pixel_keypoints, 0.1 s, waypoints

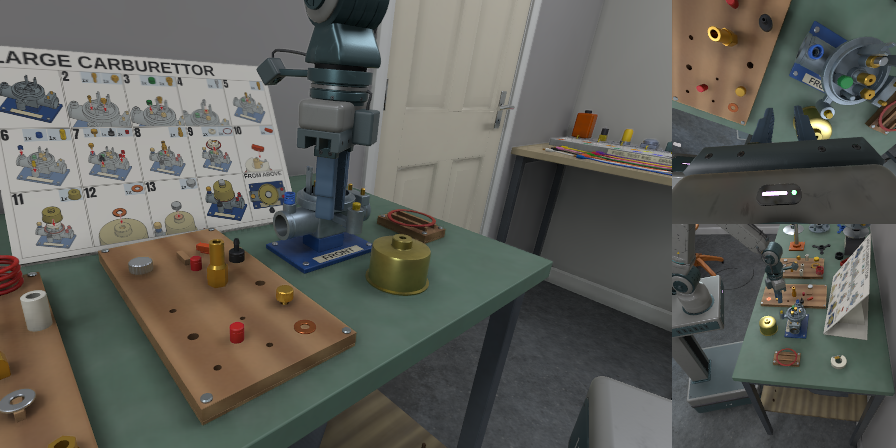R -6 -24 474, -8 93 36, 33 -32 89, 29. Camera 243, 7 -93 -36

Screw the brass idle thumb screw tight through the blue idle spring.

R470363413467539414462512424
